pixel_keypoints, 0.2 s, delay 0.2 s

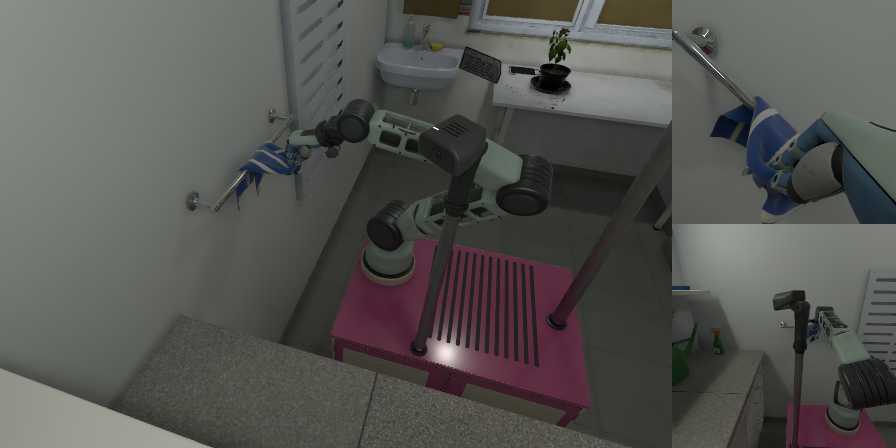R -113 -161 1051, -33 63 70, -90 -44 -3, 0, tips 13 34 104, 18 43 106, 3 40 105, -10 39 103, -23 40 92. Camera 1701, 0 -74 -67

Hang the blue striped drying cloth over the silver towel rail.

R465383543457436540451431540t504531482i498482491m501491495r500500500l500501500
